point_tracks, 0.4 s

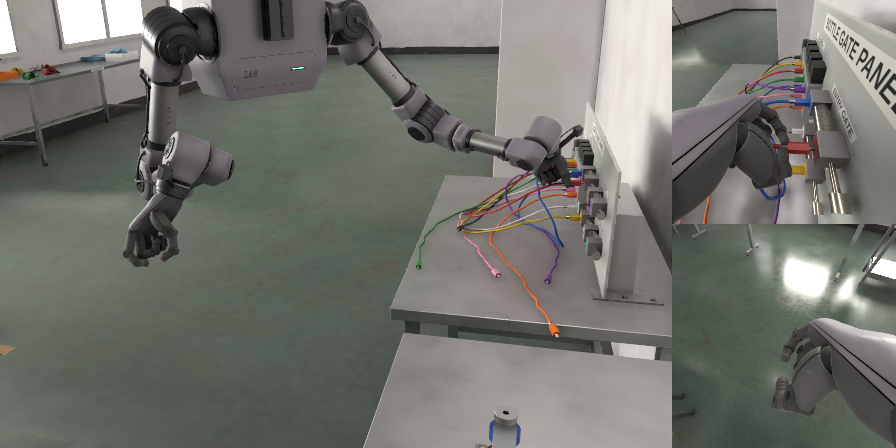R -342 79 1225, 26 95 -16, -92 29 25, 12, tips 15 28 108, 23 65 109, 5 43 74, -11 40 66, -27 38 60. L 619 -101 1715, 57 78 26, 9 25 -96, 0, tips 14 -36 108, 21 -53 110, 5 -45 63, -12 -43 56, -28 -40 50. Base. Camera 710, -4 -94 -35
0: (142.5, 204.6, 1.244)
1: (162.7, 262.0, 1.221)
2: (148.6, 266.5, 1.229)
3: (0.015, 0.028, 0.108)
4: (0.023, 0.065, 0.109)
5: (0.005, 0.043, 0.074)
6: (-0.011, 0.040, 0.066)
7: (-0.027, 0.038, 0.060)
10: (545.0, 148.8, 1.684)
11: (568.6, 185.8, 1.705)
12: (565.3, 184.4, 1.724)
13: (0.014, -0.036, 0.108)
14: (0.021, -0.053, 0.110)
15: (0.005, -0.045, 0.063)
16: (-0.012, -0.043, 0.056)
17: (-0.028, -0.040, 0.050)
base: (0.000, 0.000, 0.000)

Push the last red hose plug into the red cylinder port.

0: (142.9, 204.7, 1.243)
1: (163.2, 262.1, 1.220)
2: (149.1, 266.6, 1.228)
10: (546.3, 147.3, 1.680)
11: (570.1, 184.4, 1.700)
12: (566.8, 183.0, 1.720)
13: (0.017, -0.047, 0.103)
14: (0.020, -0.040, 0.102)
17: (-0.027, -0.039, 0.051)
